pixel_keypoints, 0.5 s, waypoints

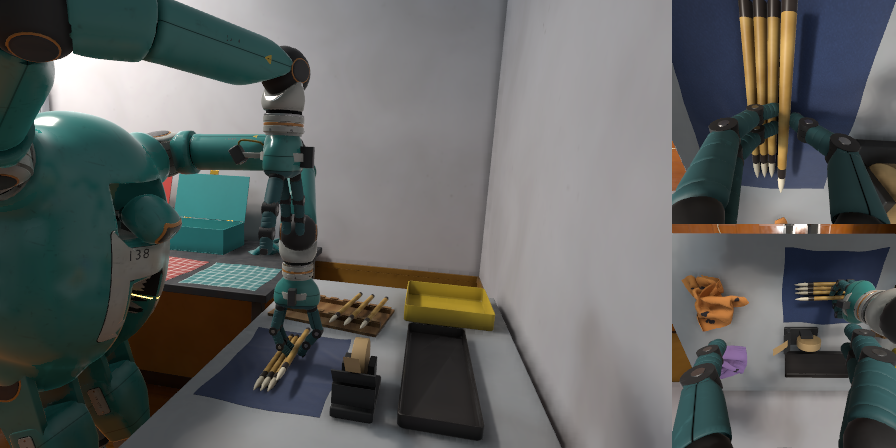R -83 15 657, -4 99 17, 15 -16 98, 126, tips 0 -75 146, 12 74 147, -12 74 147. L -80 247 860, -4 99 16, 98 6 -18, 6, tips 0 12 145, 12 -11 146, -12 -11 146. Base. Camera 420, 5 -99 -17

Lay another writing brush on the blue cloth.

L460597500468684499451682501t500505500i500495500m500495500 B500500500
